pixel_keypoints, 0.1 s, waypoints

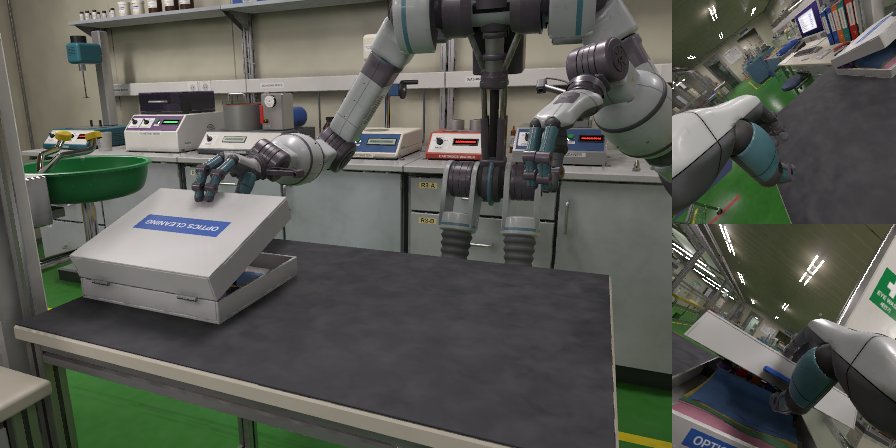R -245 -37 1119, -30 82 -49, -30 -56 -77, 62, tips 21 17 153, 30 100 155, 6 100 155. L 369 -76 954, -9 99 12, 66 -2 75, 45, tips 21 -26 153, 30 -91 155, 6 -91 155. Base. Camera 377, -3 -97 -25

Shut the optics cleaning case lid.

R407423515393505510375465510t500500500i500500500m500499500 L716332500714435502700433498t500500500i500501500m500501500 B500500500
